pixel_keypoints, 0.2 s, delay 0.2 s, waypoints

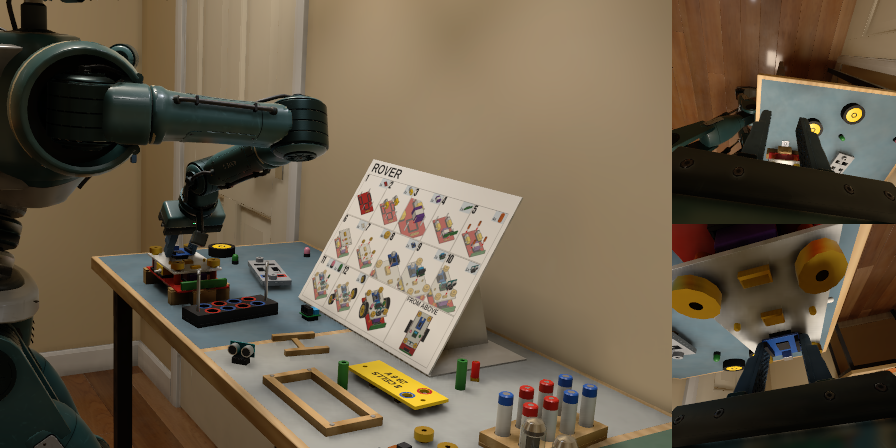R -301 48 1652, -35 64 68, -86 6 -50, 37. L -456 -143 1837, -4 98 20, 91 -5 41, 31. Base. Camera 471, 5 -98 -20

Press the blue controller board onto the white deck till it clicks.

R359475500360534501330537499 L288315500 B500500500
